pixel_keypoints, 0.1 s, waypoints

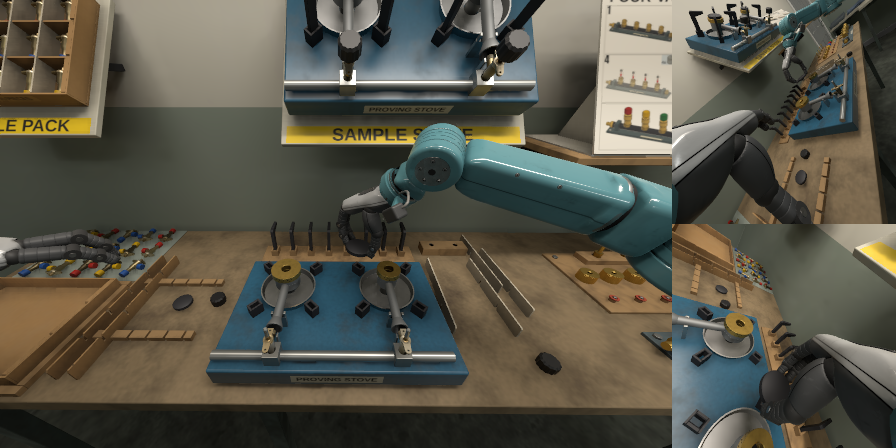R 44 39 454, -2 84 55, -70 -40 59, 44, tips 16 12 124, 21 72 125, 4 71 125. L -384 105 303, 19 71 67, -72 57 -40, 96, tips 16 36 106, 21 -130 107, 4 -130 108. Base. Head 0 33. Camera 438, 0 -84 -54

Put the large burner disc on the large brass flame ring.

R466451462479544476462525460t499516498i500491498m500494498 L115526499161662499266571499t499500501i500500500m500500500 B500501500 E499500
